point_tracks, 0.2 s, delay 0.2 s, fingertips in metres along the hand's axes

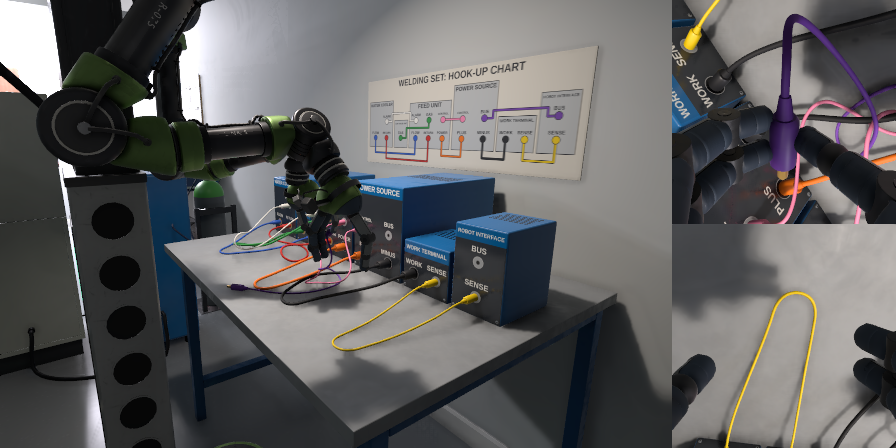R 10 62 747, 4 96 27, -78 -14 61, 85, tips 0 -51 145, 12 50 146, -12 50 147. L -21 15 1044, 56 80 21, -81 49 31, 11, tips 0 14 144, 12 -15 146, -12 -13 146. Base. Camera 1230, 0 -97 -22
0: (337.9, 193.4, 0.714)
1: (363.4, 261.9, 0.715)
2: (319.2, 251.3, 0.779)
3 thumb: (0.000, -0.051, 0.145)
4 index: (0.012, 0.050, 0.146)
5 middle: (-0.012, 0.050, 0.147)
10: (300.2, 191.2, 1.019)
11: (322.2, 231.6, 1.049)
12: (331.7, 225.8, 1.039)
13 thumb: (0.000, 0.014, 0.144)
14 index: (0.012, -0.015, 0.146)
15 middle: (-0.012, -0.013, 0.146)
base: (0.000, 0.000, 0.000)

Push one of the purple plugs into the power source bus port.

0: (337.9, 193.4, 0.714)
1: (363.6, 262.0, 0.715)
2: (319.1, 251.3, 0.779)
3 thumb: (0.000, -0.052, 0.145)
5 middle: (-0.012, 0.050, 0.146)
10: (326.1, 189.4, 1.045)
11: (343.4, 229.7, 1.080)
12: (348.6, 228.6, 1.065)
13 thumb: (0.000, -0.009, 0.132)
14 index: (0.012, 0.005, 0.136)
15 middle: (-0.012, 0.008, 0.136)
